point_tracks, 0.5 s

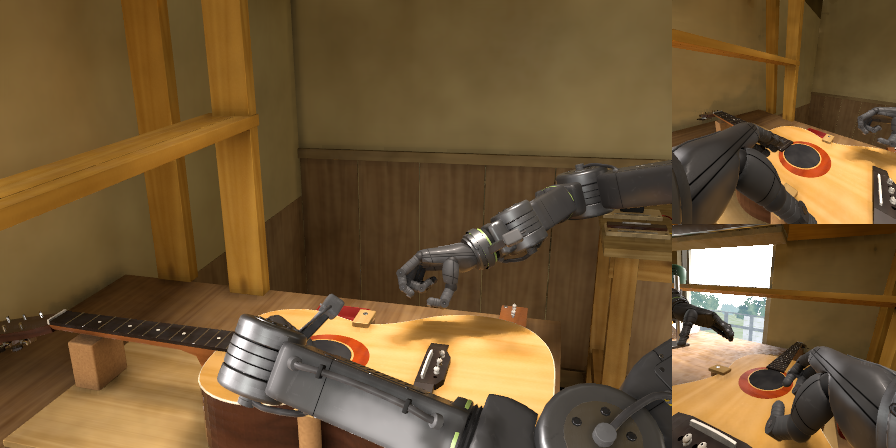R 122 118 974, -42 87 -25, -90 -38 19, 11, tips 15 22 91, 15 55 92, 5 37 63, -8 34 56, -18 32 50. L -28 161 799, 53 46 71, 61 37 -70, 81, tips 13 10 103, 18 -89 104, 3 -90 105, -11 -90 102, -24 -88 86. Base. Camera 1479, -4 -95 -32
0: (446.9, 231.7, 1.004)
1: (426.3, 305.9, 0.971)
2: (406.9, 297.4, 0.977)
3: (0.015, 0.022, 0.091)
4: (0.015, 0.055, 0.092)
5: (0.005, 0.037, 0.063)
6: (-0.008, 0.034, 0.056)
7: (-0.018, 0.032, 0.050)
10: (251.9, 318.8, 0.713)
11: (337.4, 375.6, 0.764)
12: (289.2, 333.7, 0.834)
13: (0.013, 0.010, 0.103)
14: (0.018, -0.089, 0.104)
15: (0.003, -0.090, 0.105)
16: (-0.011, -0.090, 0.102)
17: (-0.024, -0.088, 0.086)
base: (0.000, 0.000, 0.000)

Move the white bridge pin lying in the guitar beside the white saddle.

0: (432.4, 232.7, 1.103)
1: (415.1, 298.8, 1.059)
2: (400.2, 292.4, 1.061)
3: (0.015, 0.025, 0.090)
4: (0.015, 0.053, 0.091)
5: (0.005, 0.037, 0.061)
6: (-0.008, 0.034, 0.055)
7: (-0.018, 0.033, 0.049)
10: (252.5, 318.4, 0.714)
11: (337.9, 375.2, 0.764)
12: (289.7, 333.4, 0.834)
